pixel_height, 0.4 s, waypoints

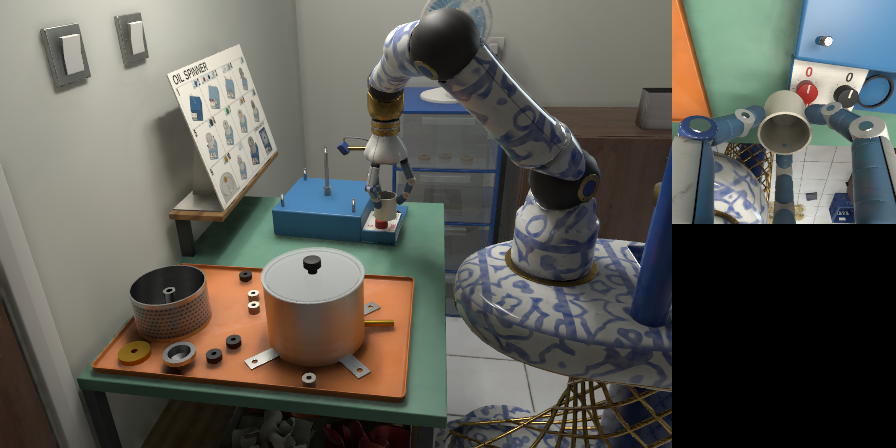R 92 468 1071, 0 100 0, 61 0 79, 44, tips 0 -29 146, 27 16 146, -26 15 146. Base. Camera 594, -2 44 90, 100 4 0

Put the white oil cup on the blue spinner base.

R388179112501513500485t500511497i486492495m512492496 B500500500
